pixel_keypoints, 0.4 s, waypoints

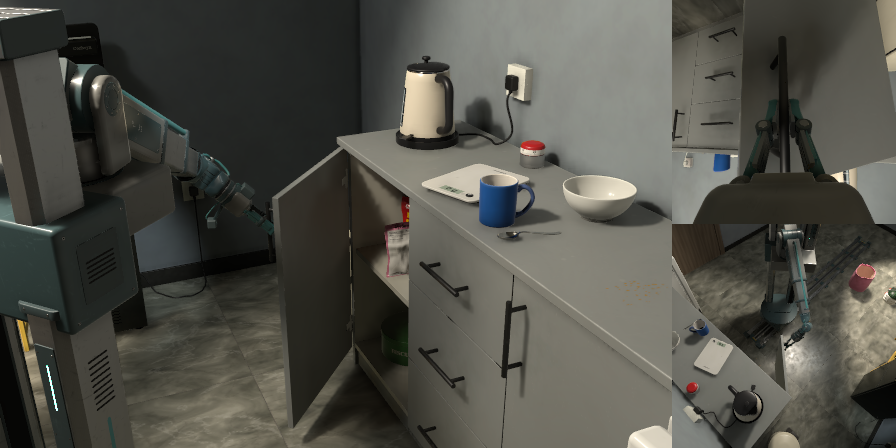R -171 7 1937, 73 60 32, -9 -38 92, 11. Base. Camera 1004, -3 -92 -39

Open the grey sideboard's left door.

R368443543401491536403486531 B500500500
